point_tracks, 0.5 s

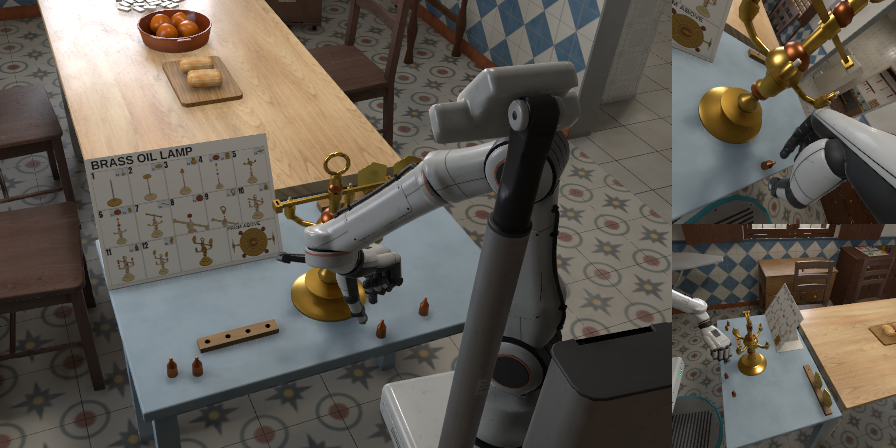R 66 170 1596, 17 82 55, 40 -57 72, 22, tips 21 36 177, 22 96 178, 9 62 106, -14 57 93, -30 56 84. Camera 1975, 5 -79 -62
0: (357.6, 258.8, 1.530)
1: (362.6, 310.9, 1.581)
2: (370.1, 297.8, 1.611)
3: (0.021, 0.036, 0.177)
4: (0.022, 0.096, 0.178)
5: (0.009, 0.062, 0.106)
6: (-0.014, 0.057, 0.093)
7: (-0.030, 0.056, 0.084)

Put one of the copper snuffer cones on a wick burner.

0: (355.1, 264.1, 1.565)
1: (368.8, 313.9, 1.613)
2: (372.7, 300.0, 1.646)
3: (0.021, 0.035, 0.177)
4: (0.021, 0.097, 0.178)
6: (-0.015, 0.057, 0.093)
7: (-0.030, 0.055, 0.085)
